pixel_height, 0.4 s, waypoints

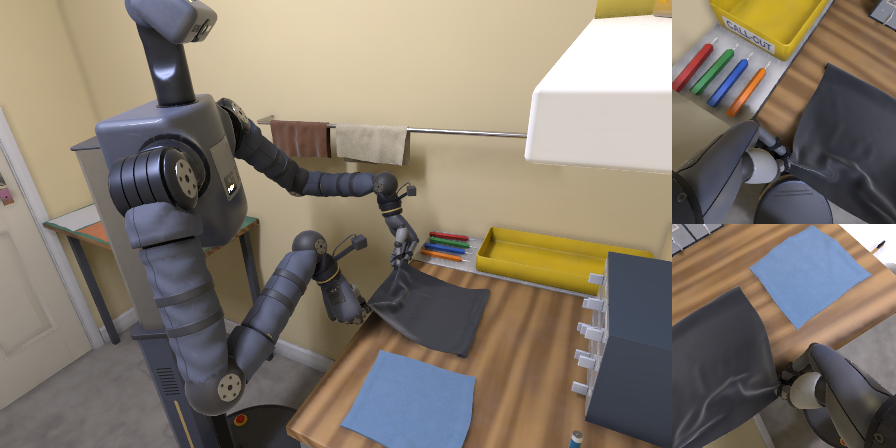R 20 595 757, 40 69 60, 15 60 -79, 0, tips 15 43 125, 22 51 126, 5 47 125, -12 47 122, -28 49 109. L 128 594 941, -34 71 -62, -78 -58 -24, 0, tips 13 -48 123, 22 -52 126, 3 -52 126, -12 -47 122, -28 -49 109. Base. Camera 768, -4 44 90, 100 8 0

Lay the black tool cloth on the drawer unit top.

R361308169500500501500t505539477i496475487m500489493r500501500l500500500 L396263170500500501500t508466478i496526487m502513493r500500500l500500500 B500500500
